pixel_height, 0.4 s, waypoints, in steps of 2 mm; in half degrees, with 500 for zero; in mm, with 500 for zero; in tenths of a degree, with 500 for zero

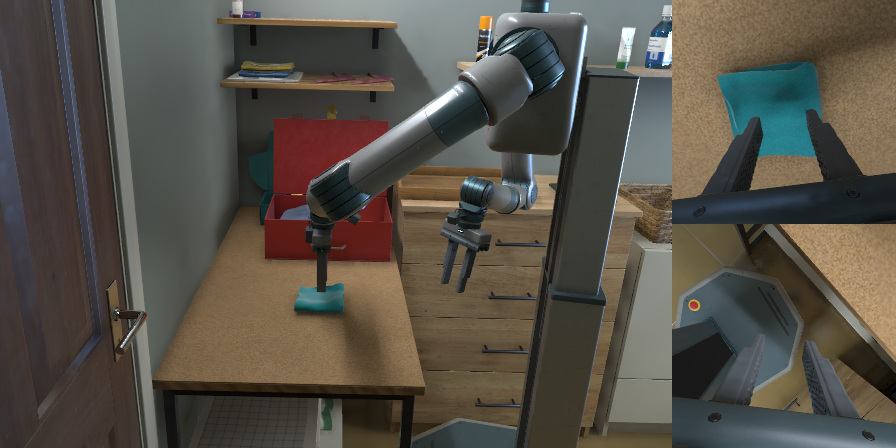R 330 679 1429, -16 99 -5, -60 -6 80, 44. L -22 693 1451, 0 100 3, -3 3 -100, 51. Base. Camera 1548, 1 34 94, 100 -2 0

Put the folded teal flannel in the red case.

R452283434500500500500 L320295416520500500500 B500500500
